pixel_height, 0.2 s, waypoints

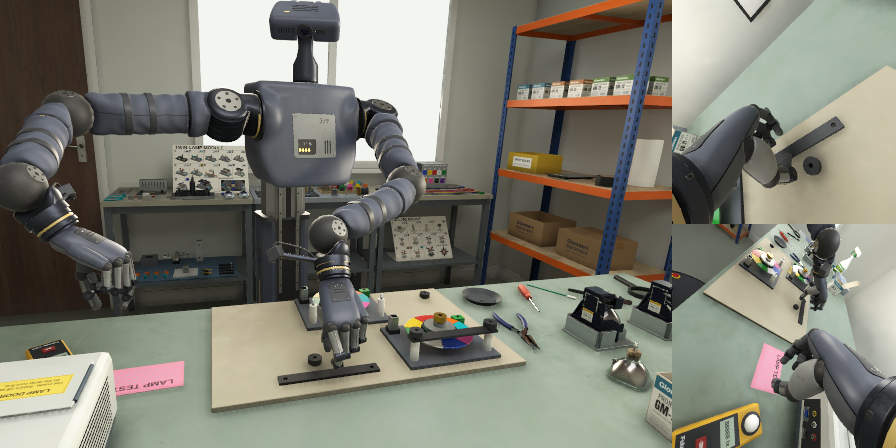R -369 310 650, 0 100 0, 99 0 14, 14, tips 15 26 124, 15 68 125, 6 43 74, -10 40 66, -21 39 59. L 7 404 646, 0 100 0, -27 0 96, 18, tips 16 -24 107, 17 -70 108, 6 -44 74, -10 -40 66, -21 -39 59. Base. Camera 444, 1 24 97, 100 -3 0

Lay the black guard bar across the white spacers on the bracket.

R109300134500500500499t500500500i500499500m500500500r500500500l500500500 L330369021499499501501t500500500i500499500m500500500r500500500l500500500
